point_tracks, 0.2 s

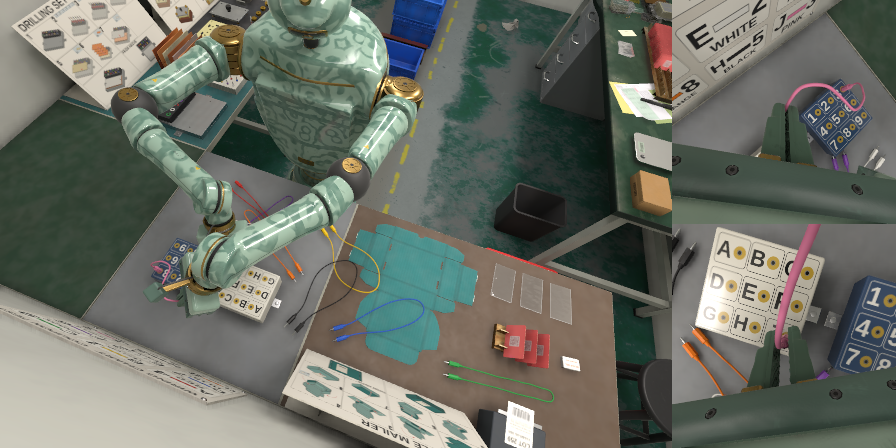R -268 100 800, -1 76 65, -98 11 -14, 11. L -314 156 635, -61 46 64, -30 -88 36, 1. Base. Camera 875, 6 -45 -89
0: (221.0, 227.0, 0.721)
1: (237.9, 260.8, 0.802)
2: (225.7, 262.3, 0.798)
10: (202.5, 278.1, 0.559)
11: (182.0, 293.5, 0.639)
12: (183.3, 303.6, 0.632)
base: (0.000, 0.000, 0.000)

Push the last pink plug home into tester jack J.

0: (221.8, 228.5, 0.730)
1: (236.4, 262.0, 0.810)
2: (228.6, 263.0, 0.807)
10: (202.4, 278.2, 0.559)
11: (182.0, 293.8, 0.639)
12: (183.3, 303.4, 0.632)
